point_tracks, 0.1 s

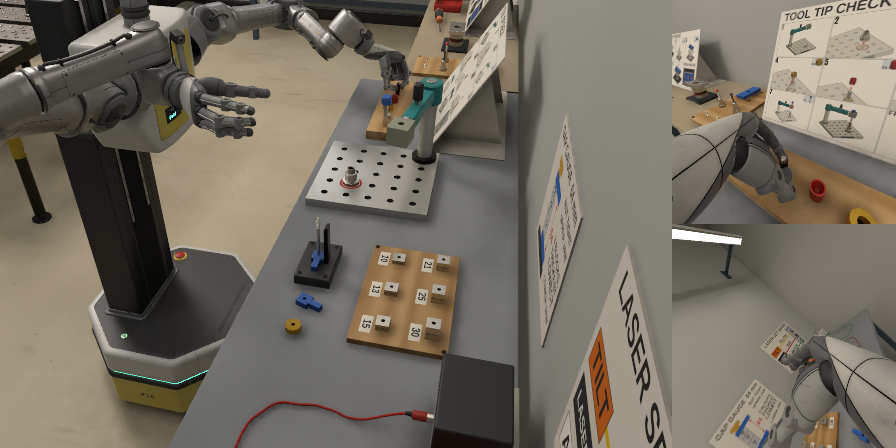R -134 -203 996, 99 9 -7, -11 53 -84, 104, tips 9 -10 133, 25 112 135, 7 113 135, -11 113 131. L 182 -392 1742, 28 94 18, -84 33 -44, 0, tips 18 -38 122, 20 -61 124, 6 -47 76, -11 -43 68. Base. Camera 1621, 0 -80 -60
0: (183.6, 95.3, 1.004)
1: (262.0, 88.1, 1.048)
2: (245.4, 115.0, 0.944)
3: (0.009, -0.010, 0.133)
4: (0.025, 0.112, 0.135)
5: (0.007, 0.113, 0.135)
6: (-0.011, 0.113, 0.131)
10: (387.0, 46.7, 1.720)
11: (395.0, 88.8, 1.737)
12: (400.4, 87.2, 1.746)
13: (0.018, -0.038, 0.122)
14: (0.020, -0.061, 0.124)
15: (0.006, -0.047, 0.076)
16: (-0.011, -0.043, 0.068)
base: (0.000, 0.000, 0.000)

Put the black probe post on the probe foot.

0: (183.8, 95.2, 1.004)
1: (262.2, 88.0, 1.048)
2: (245.6, 114.9, 0.944)
10: (387.3, 46.3, 1.720)
11: (395.3, 88.4, 1.737)
12: (400.8, 86.8, 1.746)
13: (0.019, -0.050, 0.118)
14: (0.021, -0.052, 0.119)
15: (0.006, -0.047, 0.073)
16: (-0.011, -0.043, 0.065)
